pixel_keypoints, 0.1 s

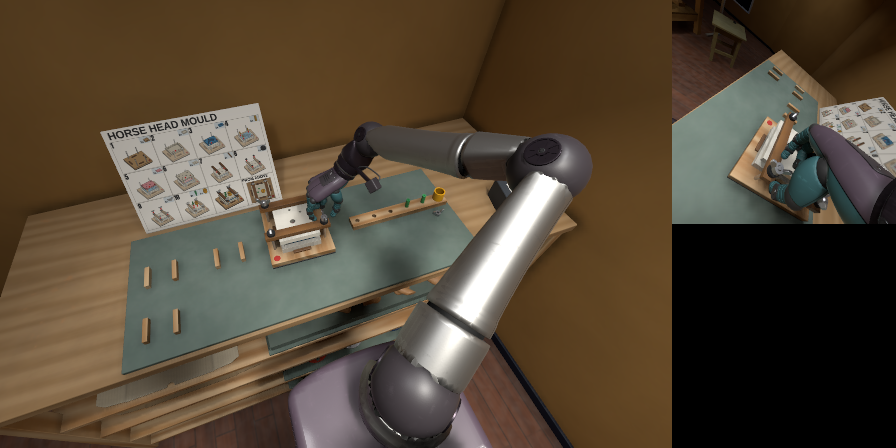R -33 -24 813, -3 61 79, -96 22 -20, 22, tips 15 21 124, 15 73 125, 6 43 73, -10 40 65, -22 40 58. Base. Camera 752, 0 -62 -78

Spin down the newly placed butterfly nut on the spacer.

R488429501498476501480483500t500500500i500500500m500500500r500500501l501500501 B500500500
